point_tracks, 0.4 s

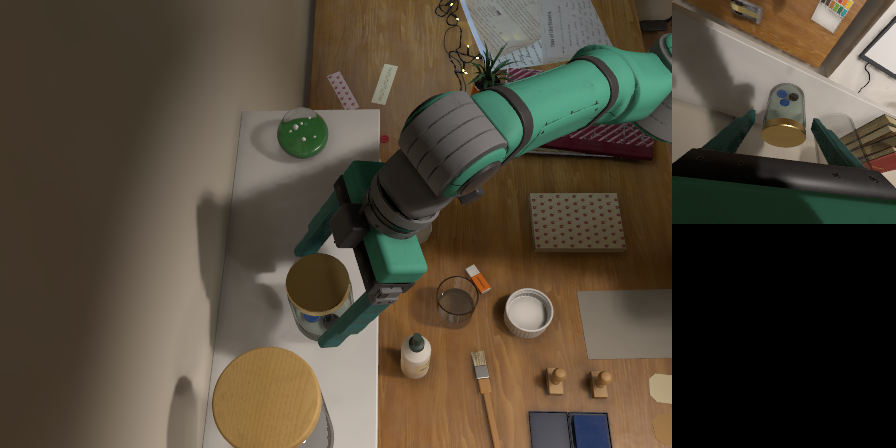R -19 77 821, -44 54 72, 25 84 -47, 105. Camera 827, -7 -47 -88
0: (367.9, 236.0, 0.734)
1: (305.4, 244.1, 0.850)
2: (332.1, 341.3, 0.791)

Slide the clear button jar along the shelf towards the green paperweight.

0: (367.9, 235.8, 0.734)
1: (309.6, 259.1, 0.840)
2: (327.4, 323.9, 0.801)
